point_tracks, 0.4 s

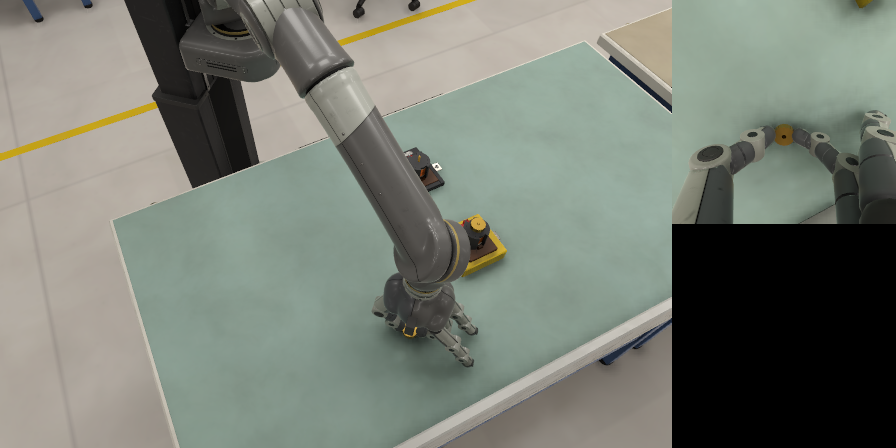R 136 186 933, 3 54 84, 95 26 -20, 20, tips 0 -23 175, 30 104 172, 0 20 177, -30 108 170. Base. Camera 912, -3 -55 -84
0: (417.3, 297.7, 0.832)
1: (399.3, 322.2, 0.937)
2: (420.9, 328.8, 0.929)
3: (0.000, -0.023, 0.175)
4: (0.030, 0.104, 0.172)
5: (0.000, 0.020, 0.177)
6: (-0.030, 0.108, 0.170)
base: (0.000, 0.000, 0.000)

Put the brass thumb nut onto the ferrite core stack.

0: (419.3, 290.1, 0.808)
1: (404.6, 317.7, 0.911)
2: (418.7, 321.3, 0.906)
3: (0.000, -0.009, 0.170)
4: (0.030, 0.108, 0.170)
5: (0.000, -0.001, 0.169)
6: (-0.030, 0.105, 0.171)
